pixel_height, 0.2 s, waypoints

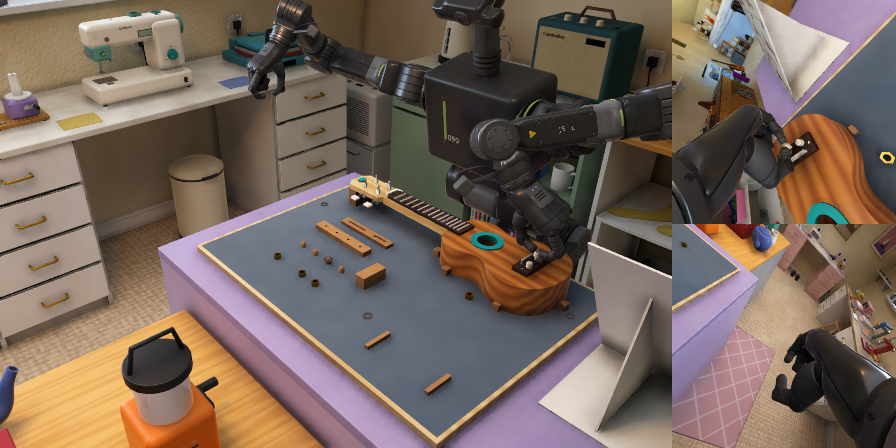R -177 507 1490, 0 100 0, -76 0 -65, 10, tips 18 29 107, 18 65 107, 6 44 74, -10 40 66, -22 39 59. L 350 587 881, 18 97 16, -64 -1 77, 1, tips 17 -35 106, 19 -56 108, 7 -45 64, -10 -42 57, -22 -41 52. Base. Camera 686, 0 51 86, 100 1 0

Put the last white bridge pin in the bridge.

R268098179500500500501t500500499i500500500m500500500r500500500l500500499 L538255099500500500499t500497498i501504497m500500501r500500500l500500500 B500500500
